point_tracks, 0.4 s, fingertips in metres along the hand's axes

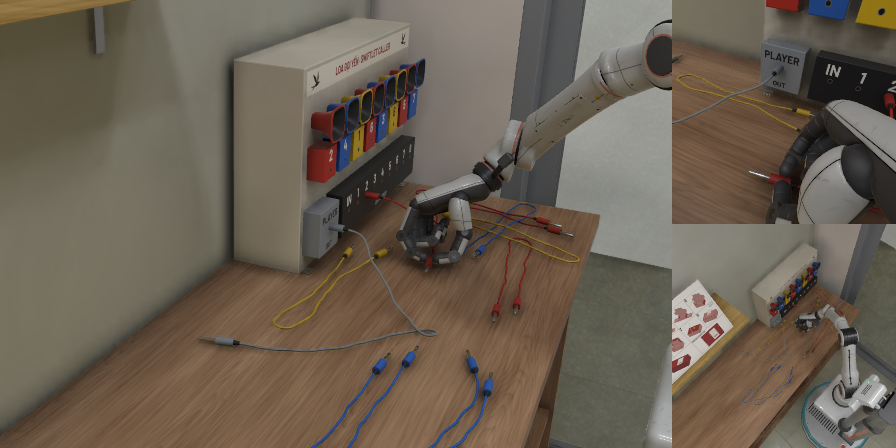R 174 78 1630, -18 98 -8, -96 -16 25, 0, tips 25 50 154, 26 78 157, 9 61 97, -14 57 87, -30 57 78. Base. Camera 684, 4 -93 -37
0: (437.6, 202.1, 1.640)
1: (431.9, 264.8, 1.628)
2: (421.5, 263.0, 1.633)
3 thumb: (0.025, 0.050, 0.154)
4 index: (0.026, 0.078, 0.157)
5 middle: (0.009, 0.061, 0.097)
6 ring: (-0.014, 0.057, 0.087)
7 little: (-0.030, 0.057, 0.078)
base: (0.000, 0.000, 0.000)

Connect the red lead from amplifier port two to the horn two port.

0: (433.5, 158.2, 1.625)
1: (423.7, 220.8, 1.615)
2: (413.7, 218.6, 1.622)
3 thumb: (0.025, 0.057, 0.151)
4 index: (0.027, 0.072, 0.154)
5 middle: (0.009, 0.062, 0.091)
6 ring: (-0.015, 0.059, 0.080)
7 little: (-0.030, 0.059, 0.073)
